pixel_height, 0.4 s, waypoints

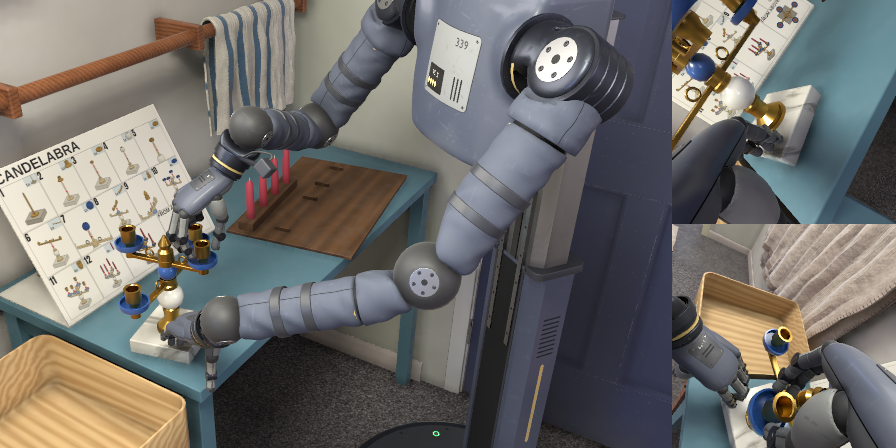R -212 660 1074, 0 100 1, -88 1 -48, 30, tips 14 23 124, 24 68 125, 6 68 125, -10 43 56, -22 42 51. L -218 846 997, -16 98 9, 49 16 -86, 96, tips 15 12 123, 21 -106 124, 4 -106 125, -13 -107 122, -28 -104 102. Base. Camera 882, 1 49 87, 100 -3 0

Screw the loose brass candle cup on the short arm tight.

R201245223499397499502t501500500i500502500m500502500r500498508l500498505 L197360036500500500499t500500500i500501500m500500500 B500500500
